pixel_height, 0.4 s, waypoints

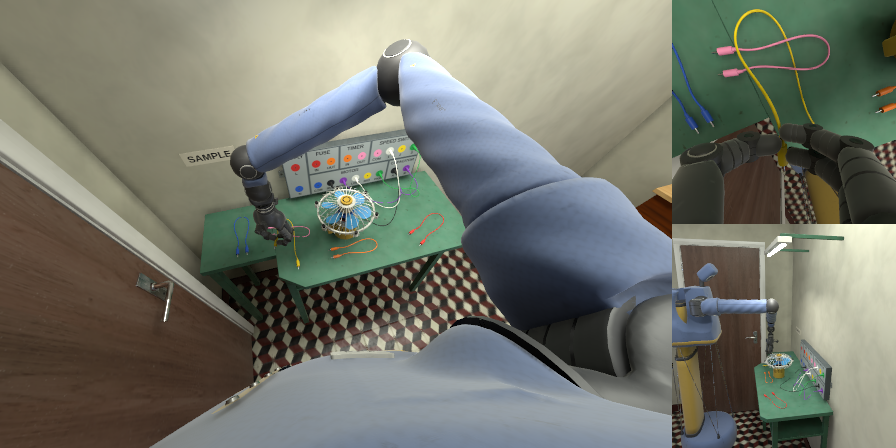R -228 736 480, 2 100 -4, 98 -3 -19, 0, tips 0 -14 158, 15 4 160, -15 13 161. Base. Head -12 53. Camera 852, 0 80 60, 100 0 0

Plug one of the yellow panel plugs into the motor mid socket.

R276209207498580494499t500513492i500490494m500487493 B500500500
